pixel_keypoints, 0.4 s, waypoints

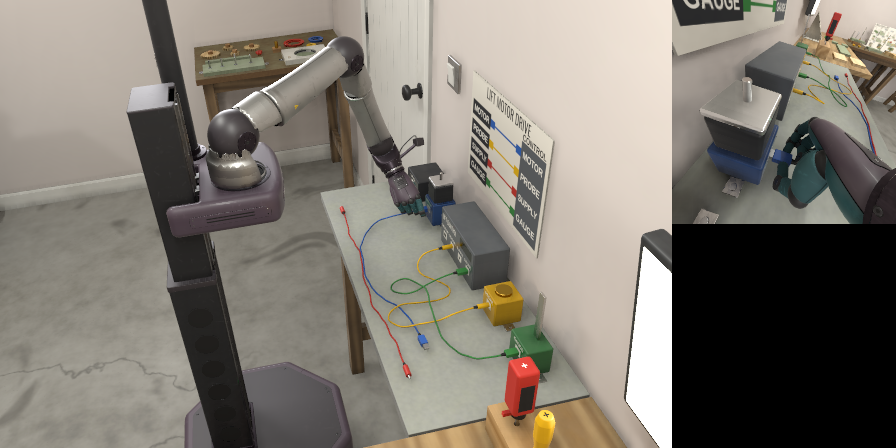R 252 -32 1817, 45 71 54, 14 54 -83, 5, tips 17 33 106, 18 60 108, 6 46 63, -10 43 56, -22 42 50. Base. Camera 1044, -7 -82 -56

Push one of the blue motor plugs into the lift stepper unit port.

R572436501587479499588482503t503518490i504481487m500500500r500500500l501500500 B500500500
